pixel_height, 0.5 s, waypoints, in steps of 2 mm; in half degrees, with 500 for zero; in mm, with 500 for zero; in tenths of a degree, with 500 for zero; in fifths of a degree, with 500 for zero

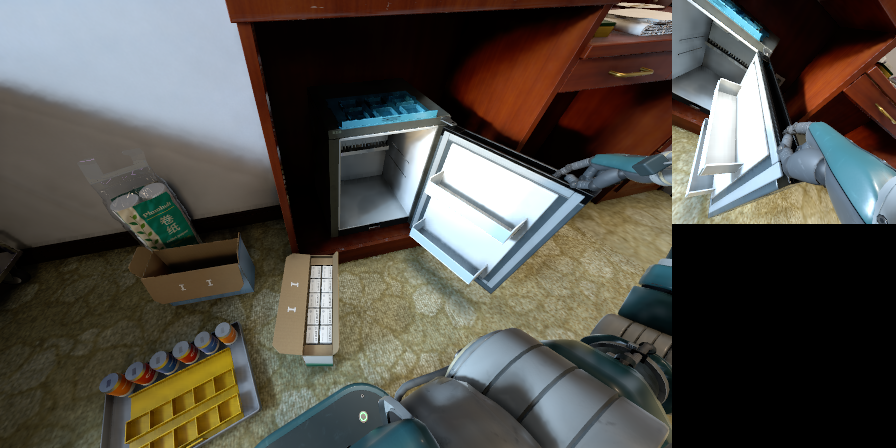R 554 368 420, -1 99 13, -5 -13 99, 0, tips 33 78 94, 28 108 122, 6 40 64, -10 38 58, -22 37 55. Base. Head -28 48. Camera 944, 0 74 67, 100 0 0

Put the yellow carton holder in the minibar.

R595174314500501499500t500500501i500502499m500499500r500500501l500500500 B500500500 E501499
